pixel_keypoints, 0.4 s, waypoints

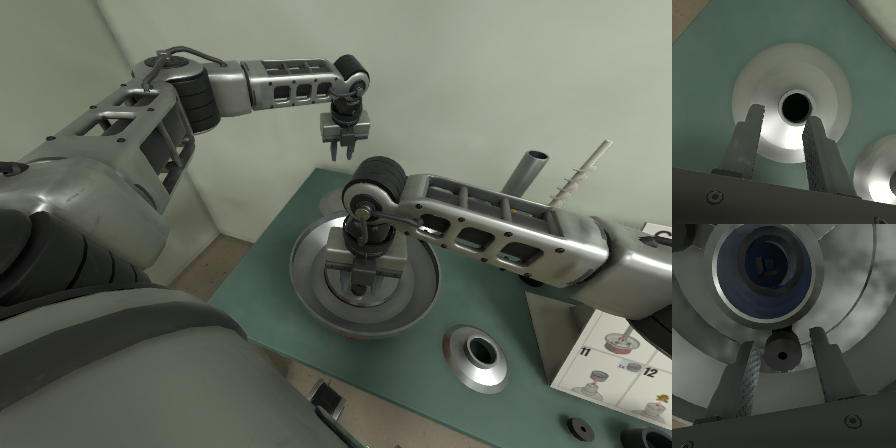R 43 110 401, -1 71 71, 99 12 -11, 41. L 15 -191 620, -5 43 90, 99 -12 12, 32. Base. Head 35 45. Camera 494, 0 -71 -71

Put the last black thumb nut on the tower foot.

R535506432508575447544582446 L508341501
